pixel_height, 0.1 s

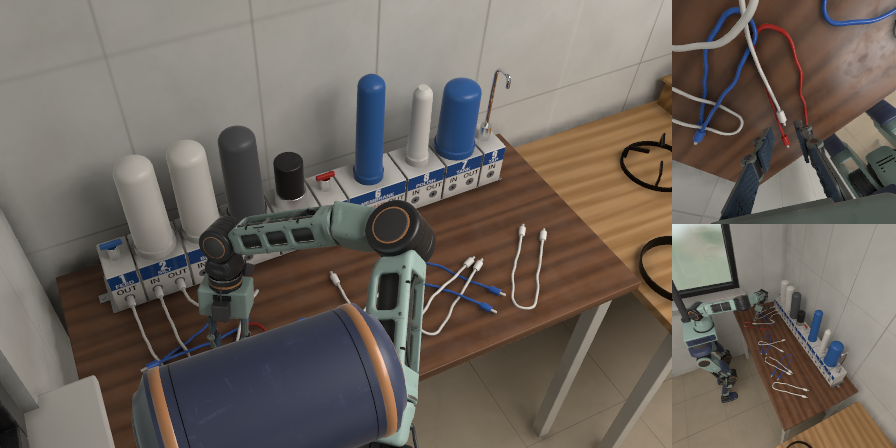R -223 1210 747, -3 95 -30, 99 0 -11, 37. Base. Camera 1298, -1 74 68, 100 1 0

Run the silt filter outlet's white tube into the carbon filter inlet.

R227362076500493500500 B500500500
